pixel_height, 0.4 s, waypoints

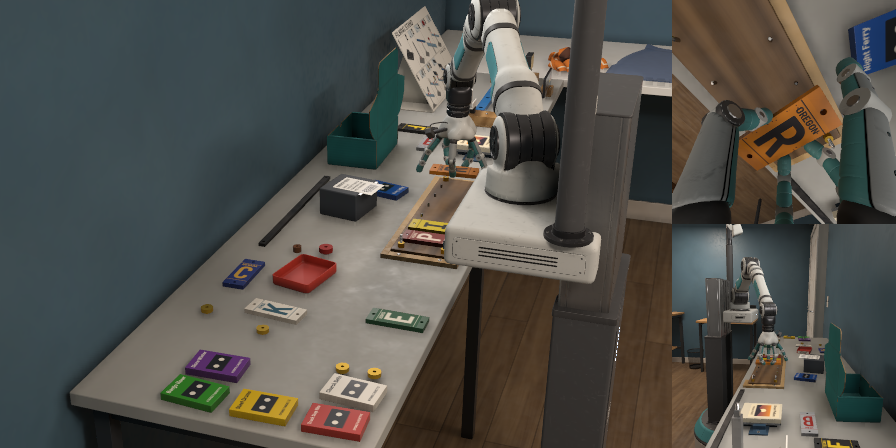R 310 984 2493, -1 100 -1, 28 1 96, 52, tips 0 -35 147, 90 -30 145, 20 27 146, -20 28 145, -96 -31 143. Base. Camera 1078, 0 42 91, 100 1 0

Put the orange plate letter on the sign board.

R461167081501506499485t500517493i500500500m499485495r500487496l496499497
